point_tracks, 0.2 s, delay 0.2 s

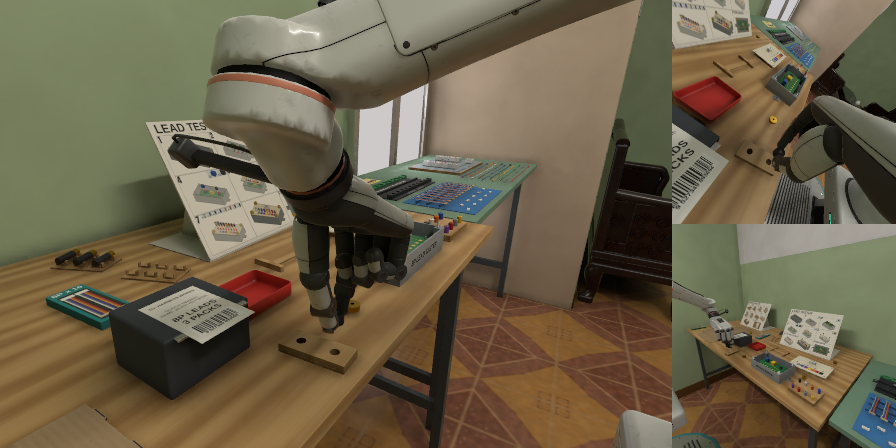R 1 104 479, -1 93 36, 48 -32 82, 4, tips 20 47 176, 24 83 178, 9 62 100, -14 57 89, -30 56 81. Base. Camera 317, 2 -95 -31
0: (336.7, 215.6, 0.436)
1: (331.3, 312.0, 0.469)
2: (340.6, 302.4, 0.489)
3: (0.020, 0.047, 0.176)
4: (0.024, 0.083, 0.178)
5: (0.009, 0.062, 0.100)
6: (-0.014, 0.057, 0.089)
7: (-0.030, 0.056, 0.081)
base: (0.000, 0.000, 0.000)

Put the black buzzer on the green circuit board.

0: (360.0, 170.0, 0.495)
1: (354.2, 258.0, 0.530)
2: (360.7, 252.6, 0.546)
3: (0.026, 0.081, 0.163)
4: (0.029, 0.049, 0.163)
5: (0.009, 0.062, 0.094)
6: (-0.014, 0.058, 0.084)
7: (-0.029, 0.057, 0.076)
